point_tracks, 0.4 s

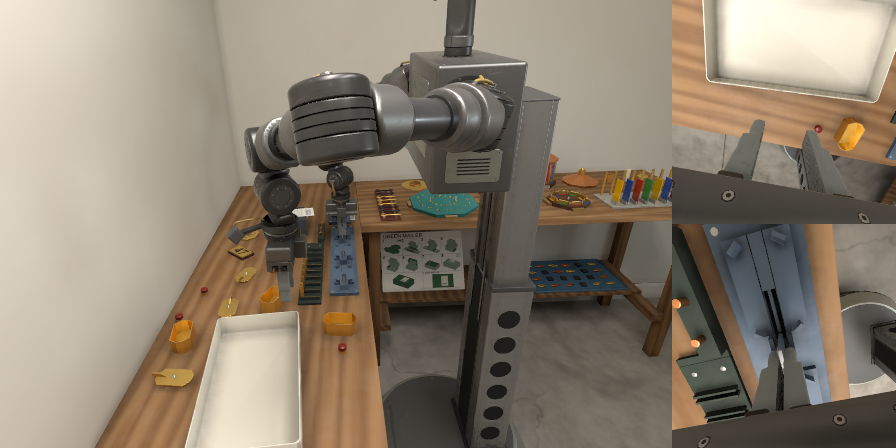R 23 27 1565, 4 90 44, 100 -4 -2, 3. L -97 128 844, 4 90 44, 1 -44 90, 40. Base. Camera 762, -4 -90 -43
0: (340.1, 200.3, 1.513)
1: (338.3, 230.5, 1.565)
2: (344.4, 230.2, 1.565)
10: (280.4, 233.7, 0.792)
11: (287.7, 279.0, 0.871)
12: (284.3, 296.2, 0.818)
base: (0.000, 0.000, 0.000)

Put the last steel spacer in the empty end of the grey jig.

0: (340.2, 202.4, 1.516)
1: (338.7, 232.5, 1.569)
2: (344.1, 232.2, 1.568)
10: (280.4, 233.7, 0.792)
11: (287.7, 279.0, 0.871)
12: (284.3, 296.3, 0.817)
